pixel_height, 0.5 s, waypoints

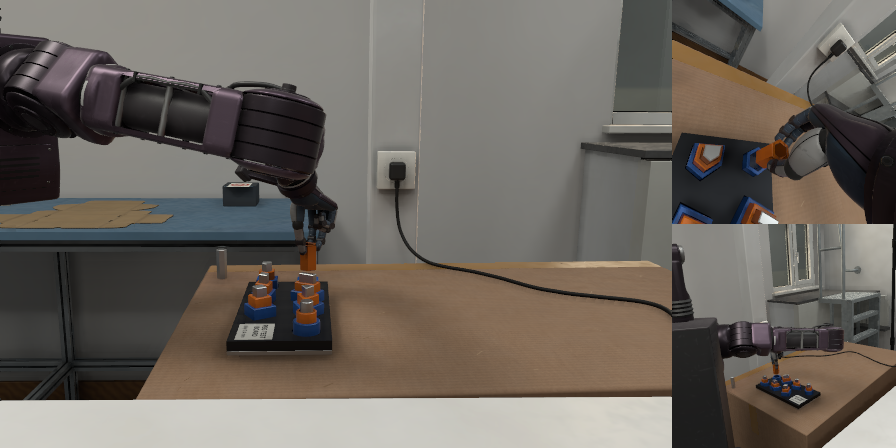R -45 226 996, 1 100 1, 48 -1 87, 23, tips 12 19 105, 20 54 105, 5 54 105, -8 35 48, -18 34 43. Base. Camera 321, 0 19 98, 100 -1 0

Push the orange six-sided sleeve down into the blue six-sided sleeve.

R308251083499498501485t501509498i499496499m500495498r500499501l500499501
